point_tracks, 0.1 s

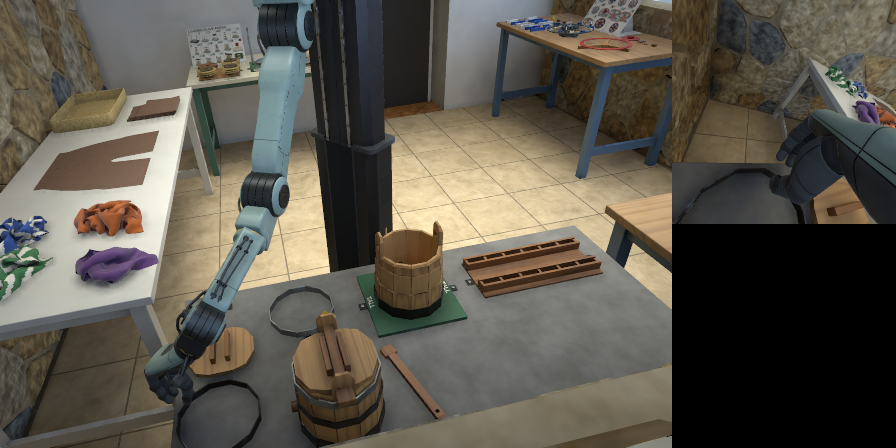R -360 392 1049, 10 86 51, -94 -9 33, 25, tips 19 33 149, 27 76 150, 5 77 150, -16 77 146. Base. Camera 935, -8 -83 -56
0: (161.3, 358.4, 0.989)
1: (184.7, 398.0, 1.042)
2: (168.3, 393.8, 1.057)
3: (0.019, 0.033, 0.149)
4: (0.027, 0.076, 0.150)
5: (0.005, 0.077, 0.150)
6: (-0.016, 0.077, 0.146)
base: (0.000, 0.000, 0.000)

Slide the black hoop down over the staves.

0: (162.0, 359.7, 0.992)
1: (184.6, 398.9, 1.046)
2: (169.5, 395.1, 1.059)
3: (0.019, 0.034, 0.149)
4: (0.027, 0.077, 0.150)
5: (0.005, 0.076, 0.149)
